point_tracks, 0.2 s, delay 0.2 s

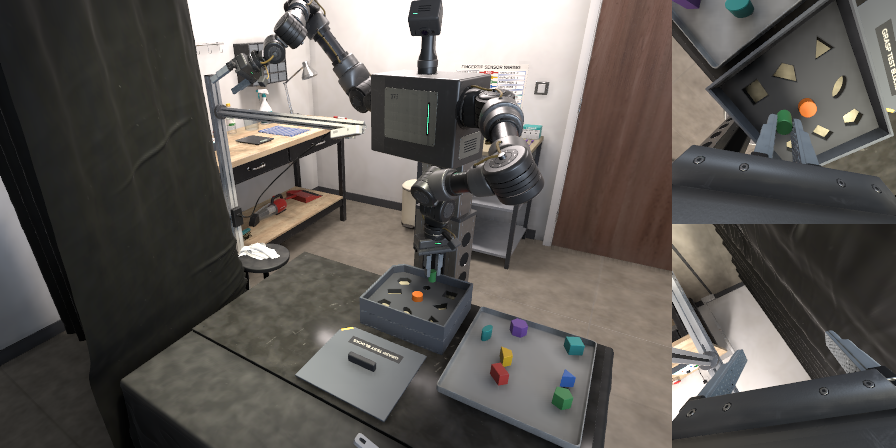R -374 -469 1388, -84 45 30, -33 1 -95, 110. L 285 140 1216, 4 90 43, -98 11 -15, 20. Base. Camera 815, -4 -90 -43
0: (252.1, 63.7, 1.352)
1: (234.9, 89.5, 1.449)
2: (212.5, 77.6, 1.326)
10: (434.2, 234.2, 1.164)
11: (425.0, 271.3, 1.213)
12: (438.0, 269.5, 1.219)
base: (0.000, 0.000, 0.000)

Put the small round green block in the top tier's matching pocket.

0: (252.0, 63.8, 1.352)
1: (234.9, 89.5, 1.449)
2: (212.5, 77.6, 1.326)
10: (429.0, 237.9, 1.220)
11: (423.6, 272.7, 1.270)
12: (429.8, 271.9, 1.273)
